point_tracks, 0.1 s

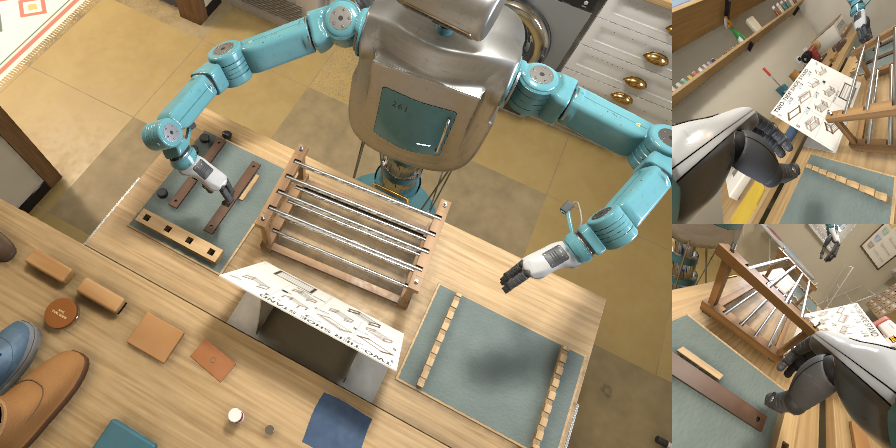R -305 -78 1267, -5 44 90, 86 48 -19, 37, tips 15 21 125, 21 73 126, 4 73 126. L 381 123 1058, -32 53 79, 83 -25 50, 20, tips 15 -29 124, 21 -64 125, 4 -64 125. Base. Camera 1271, 5 -43 -90
0: (208.9, 168.0, 1.160)
1: (208.5, 188.0, 1.273)
2: (226.3, 198.2, 1.262)
3: (0.015, 0.021, 0.125)
4: (0.021, 0.073, 0.126)
5: (0.004, 0.073, 0.126)
10: (547.9, 253.4, 0.963)
11: (517.3, 277.0, 1.068)
12: (505.3, 282.8, 1.048)
13: (0.015, -0.029, 0.124)
14: (0.021, -0.064, 0.125)
15: (0.004, -0.064, 0.125)
base: (0.000, 0.000, 0.000)

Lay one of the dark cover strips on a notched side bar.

0: (214.9, 168.3, 1.216)
1: (213.7, 187.3, 1.329)
2: (231.3, 196.6, 1.319)
4: (0.021, 0.074, 0.126)
10: (547.9, 253.4, 0.963)
11: (517.3, 277.1, 1.068)
12: (505.3, 282.8, 1.048)
14: (0.021, -0.065, 0.125)
15: (0.004, -0.065, 0.125)
